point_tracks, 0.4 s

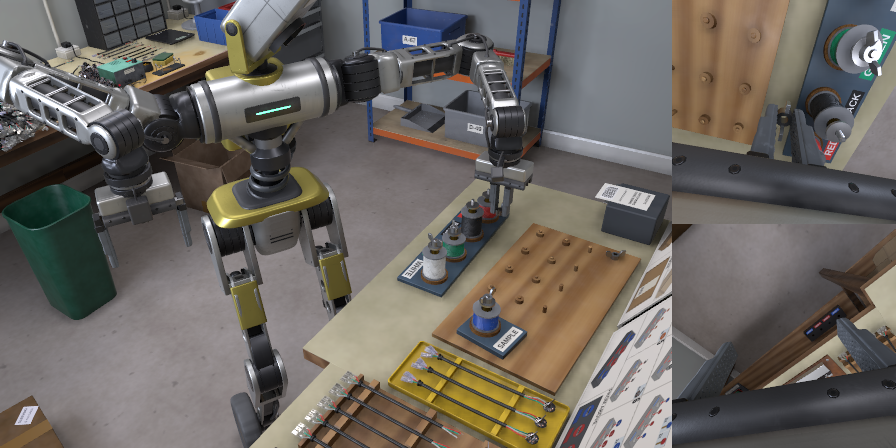R -307 40 1003, 7 82 56, 92 -28 29, 110. L 363 -34 1338, 7 83 56, -80 -28 52, 16. Base. Camera 868, -7 -82 -56
0: (131.4, 185.1, 0.936)
1: (110.0, 258.7, 0.984)
2: (188.8, 236.2, 1.022)
10: (503.5, 159.5, 1.271)
11: (491.5, 205.4, 1.347)
12: (506.9, 209.7, 1.328)
base: (0.000, 0.000, 0.000)

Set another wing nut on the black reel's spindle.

0: (131.4, 185.0, 0.936)
1: (109.9, 258.7, 0.984)
2: (188.8, 236.1, 1.022)
10: (476.7, 142.6, 1.303)
11: (469.7, 188.6, 1.377)
12: (477.2, 191.5, 1.365)
